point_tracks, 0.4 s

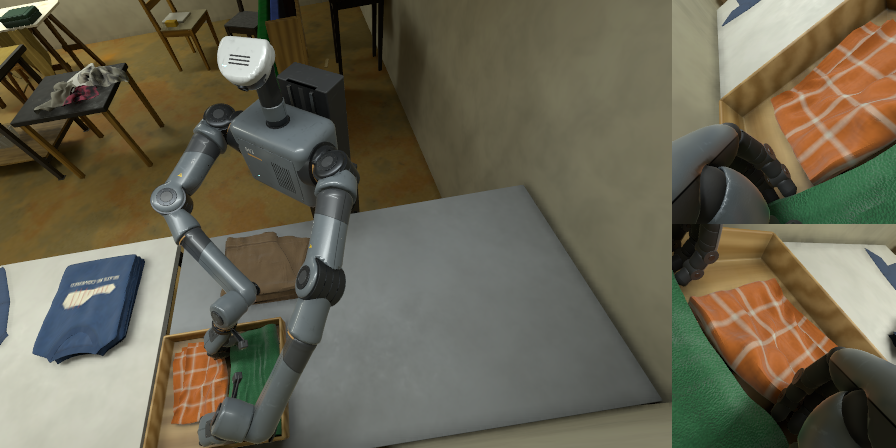R -319 379 937, 22 49 84, -87 49 -5, 28, tips 17 25 124, 26 70 125, 6 70 124, -15 69 121. L -292 539 829, 18 54 82, 96 -28 -3, 20, tips 18 -33 122, 26 -69 124, 6 -69 124, -14 -67 121. Base. Camera 999, -10 -56 -82
0: (208.3, 340.0, 0.836)
1: (237.7, 342.7, 0.938)
2: (223.8, 350.6, 0.936)
3: (0.017, 0.025, 0.124)
4: (0.026, 0.070, 0.125)
5: (0.006, 0.070, 0.124)
6: (-0.015, 0.069, 0.121)
10: (203.4, 421.4, 0.730)
11: (234.1, 419.9, 0.828)
12: (220.1, 423.7, 0.829)
13: (0.018, -0.033, 0.122)
14: (0.026, -0.069, 0.124)
15: (0.006, -0.069, 0.124)
16: (-0.014, -0.067, 0.121)
base: (0.000, 0.000, 0.000)

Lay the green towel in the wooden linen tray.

0: (202.3, 338.8, 0.819)
1: (233.2, 341.5, 0.922)
2: (218.4, 349.9, 0.919)
3: (0.017, 0.024, 0.123)
4: (0.026, 0.069, 0.125)
6: (-0.015, 0.070, 0.121)
10: (196.7, 420.5, 0.714)
11: (230.6, 418.6, 0.812)
12: (212.8, 423.4, 0.813)
13: (0.017, -0.024, 0.124)
14: (0.026, -0.070, 0.125)
15: (0.006, -0.070, 0.124)
16: (-0.014, -0.070, 0.121)
